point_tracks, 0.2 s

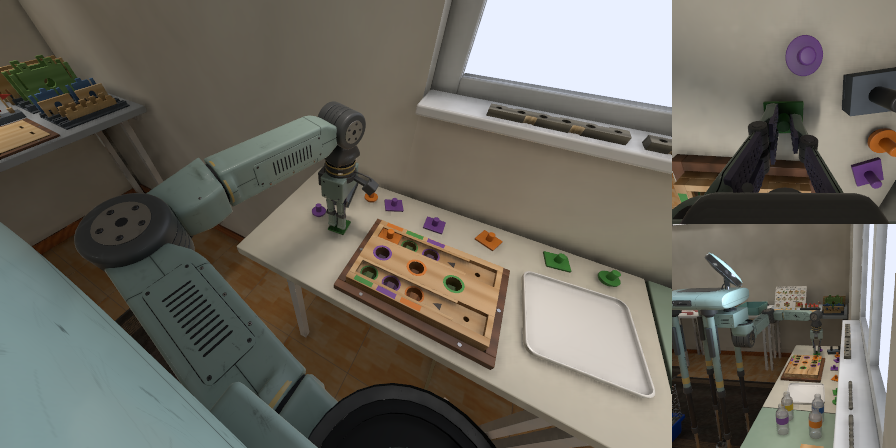R 9 -15 673, 0 68 73, 44 -65 61, 14. Base. Camera 514, 0 -68 -73
0: (339.1, 178.9, 0.585)
1: (335.5, 221.4, 0.663)
2: (341.3, 212.9, 0.683)
base: (0.000, 0.000, 0.000)

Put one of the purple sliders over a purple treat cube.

0: (341.6, 170.2, 0.565)
1: (338.1, 214.4, 0.644)
2: (343.0, 207.3, 0.661)
